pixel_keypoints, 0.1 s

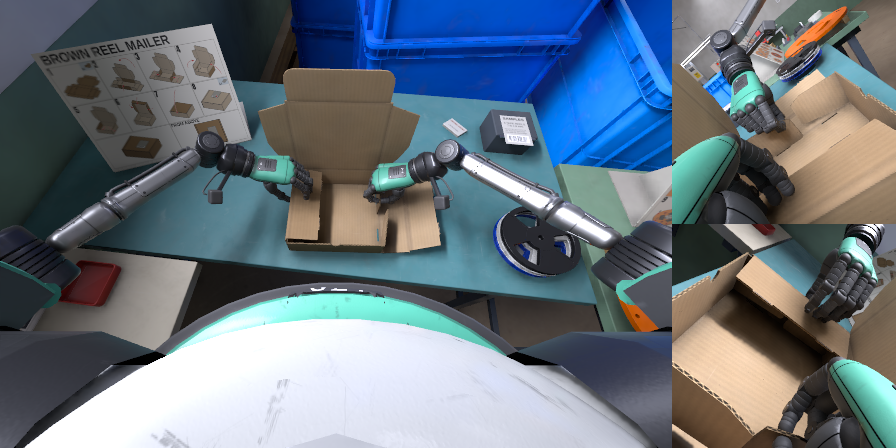R 109 -60 681, -14 42 90, -99 -14 -9, 0, tips 18 35 106, 20 49 106, 6 45 63, -10 43 56, -22 42 51. L -99 -71 648, 32 42 85, -95 15 29, 35, tips 17 -19 124, 20 -69 125, 4 -69 125, -13 -66 122, -27 -68 109. Base. Head 0 63. Camera 627, 0 -44 -90

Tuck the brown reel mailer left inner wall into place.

R554431515543470512536469512t503518487i505480484m500499501r500499500l501500500 L442414504453459503470455514t499499499i500500500m500500500r500499500l500500500
